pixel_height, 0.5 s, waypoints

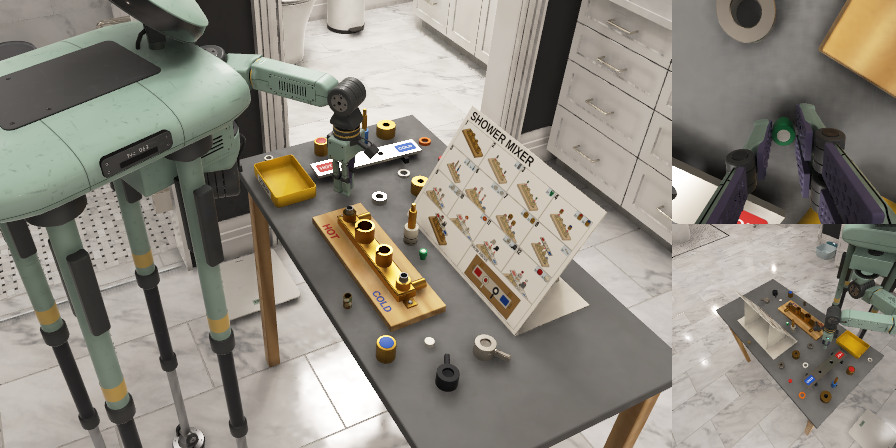R 24 991 1340, 0 100 0, -57 0 -82, 19. Base. Camera 1022, 0 64 77, 100 0 0

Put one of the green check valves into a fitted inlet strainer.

R345179050500502500495
